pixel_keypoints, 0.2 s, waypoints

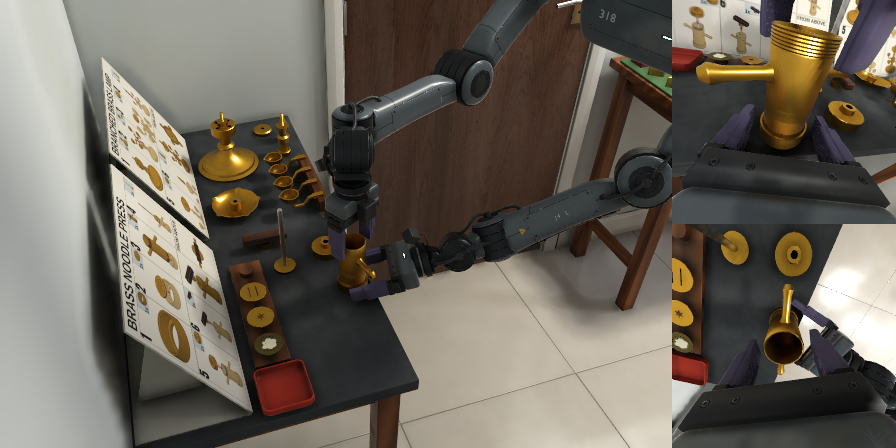R 31 33 1255, 2 76 65, 68 -49 55, 70. L 37 108 1317, -96 26 12, -8 -64 76, 80. Base. Camera 1750, -2 -76 -64

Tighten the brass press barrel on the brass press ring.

R515453503506538511523518494 L574556500515563489518595512 B500500500
